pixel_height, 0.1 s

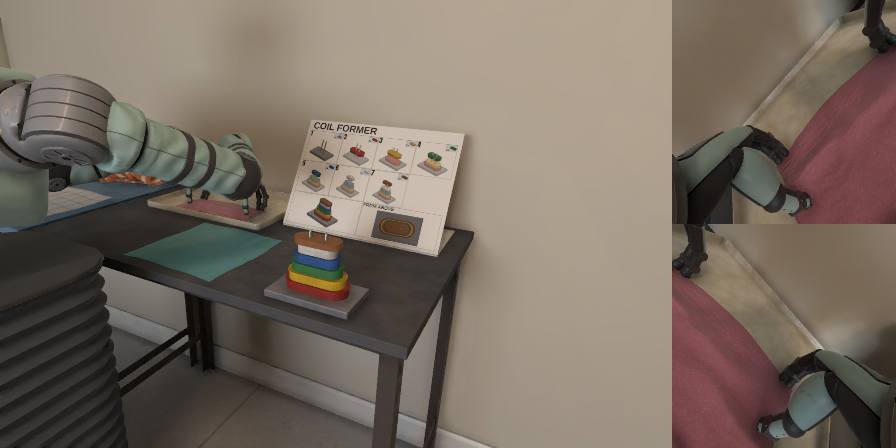R -221 388 1184, -3 100 -6, 44 7 90, 49, tips 13 9 105, 18 70 105, 3 70 105. L -406 388 1275, -3 100 -7, -44 -8 -90, 49, tips 13 -9 105, 18 -70 105, 3 -70 105. Base. Camera 407, 1 34 94, 100 -3 0

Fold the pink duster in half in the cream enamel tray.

R252209015499500501499t500500499i501500500m499500501 L195198015499500501499t500500500i500501501m501500501 B500500500
